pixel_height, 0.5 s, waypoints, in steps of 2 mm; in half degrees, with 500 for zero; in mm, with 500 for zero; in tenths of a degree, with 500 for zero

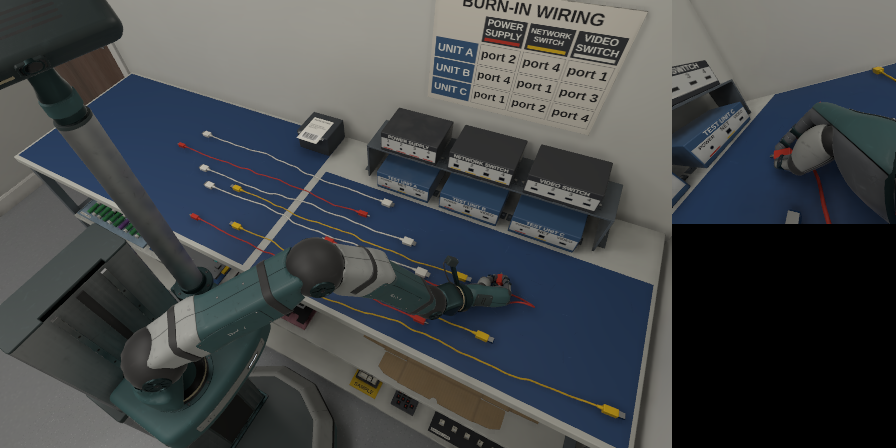R 321 940 537, 47 46 75, 84 0 -53, 0, tips 7 36 124, 16 56 126, 7 45 63. Base. Camera 1819, -8 78 62, 100 10 0

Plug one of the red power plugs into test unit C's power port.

R500275435500500500500t505516494i503481493m500500500 B500500500
